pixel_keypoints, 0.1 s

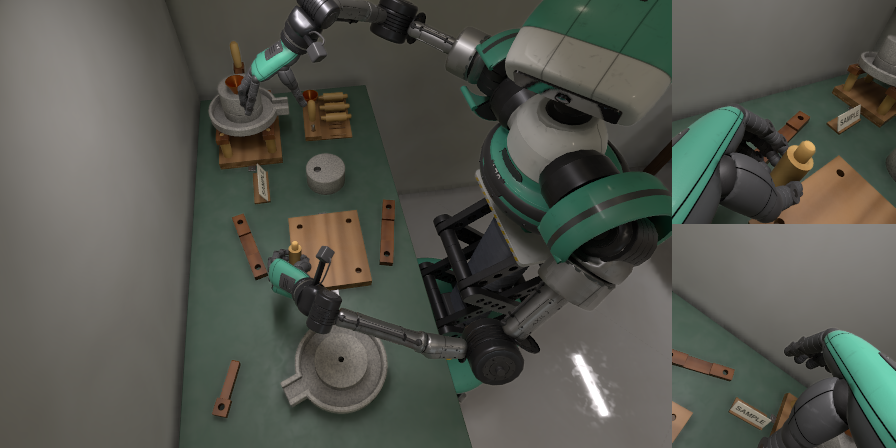R -130 -254 863, 1 56 83, -98 15 -9, 96, tips 15 -12 123, 21 106 124, 4 106 125, -13 107 122, -28 104 102. L -95 76 933, 14 -26 96, 98 20 -9, 23, tips 15 -29 124, 20 -68 125, 4 -67 125, -12 -62 121, -28 -66 109. Base. Camera 976, 0 -56 -83

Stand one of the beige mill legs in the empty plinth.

R430246500 L451590528468552521456549519t501475491i500517495m501508497r500501499l500500500 B500500500
